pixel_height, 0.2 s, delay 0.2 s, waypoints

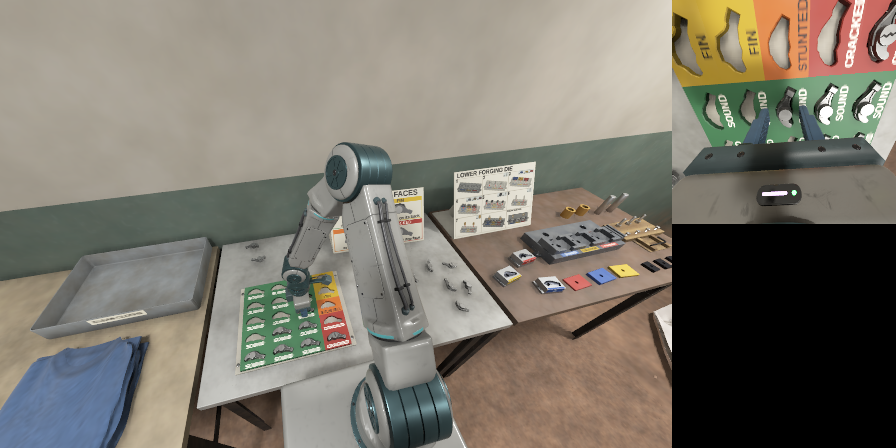R -112 757 395, 0 100 0, 24 0 -97, 42. Base. Camera 788, 0 68 73, 100 0 0

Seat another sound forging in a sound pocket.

R326289070499477502500 B500500500
